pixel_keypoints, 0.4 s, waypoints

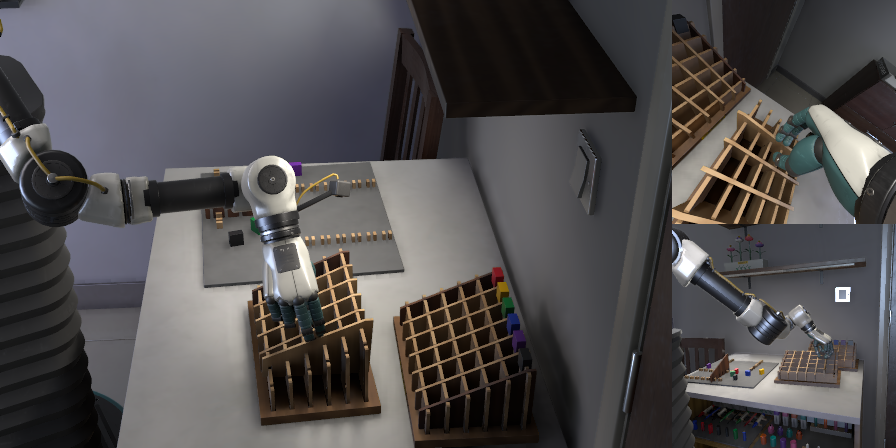R -35 149 1554, 18 80 58, 14 56 -82, 16, tips 15 31 124, 23 61 125, 6 62 125, -10 40 66, -22 39 60. Base. Camera 1067, -1 -85 -53

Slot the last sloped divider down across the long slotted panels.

R460575509473653509477679507t500500500i501503501m500500500r500500500l500500500 B500500500
